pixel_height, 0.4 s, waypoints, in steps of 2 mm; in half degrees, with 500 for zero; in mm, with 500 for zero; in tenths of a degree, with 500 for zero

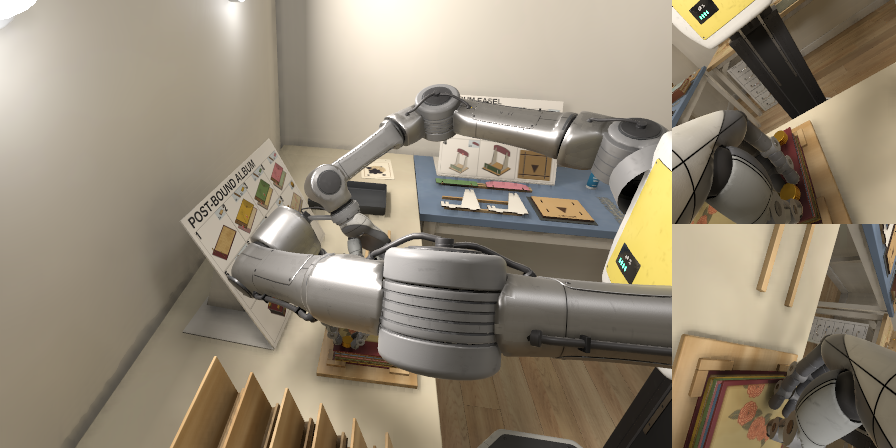R 99 545 666, 17 64 -75, 77 39 50, 8, tips 17 38 135, 26 63 136, 7 63 135, -11 44 71. L 41 548 516, 0 100 -1, -100 0 -5, 14, tips 16 -34 134, 26 -64 136, 7 -65 136, -11 -44 71. Base. Camera 1411, 2 52 86, 100 -4 0

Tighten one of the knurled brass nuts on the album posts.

R373284431500500500505t500500500i503509502m500500501r500500501 L345337430501543500486t502482495i498507497m499509496r500500497 B500500500
